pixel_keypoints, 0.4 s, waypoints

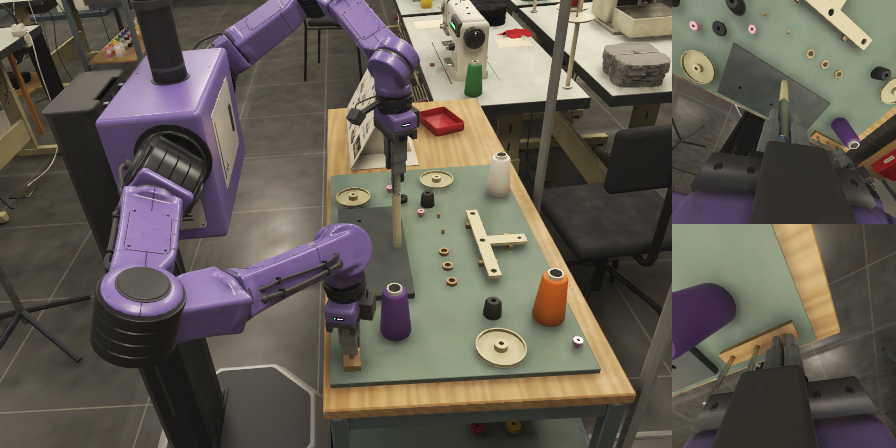R 25 209 980, 8 82 57, -25 57 -78, 7. L 120 -118 1136, 8 82 57, 36 51 -78, 17. Base. Camera 1589, -8 -82 -57

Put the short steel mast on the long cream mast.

R509600500515671497513684503 L558329500557416506560408494 B500500500
